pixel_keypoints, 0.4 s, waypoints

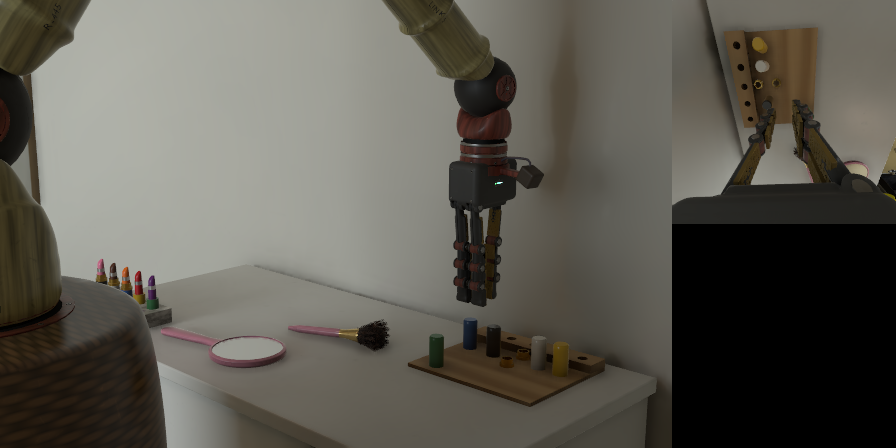R 202 88 1313, 1 98 21, -73 15 -67, 26. Base. Camera 477, -1 -98 -21

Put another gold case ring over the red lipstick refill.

R672510493681631493660642493 B500501500
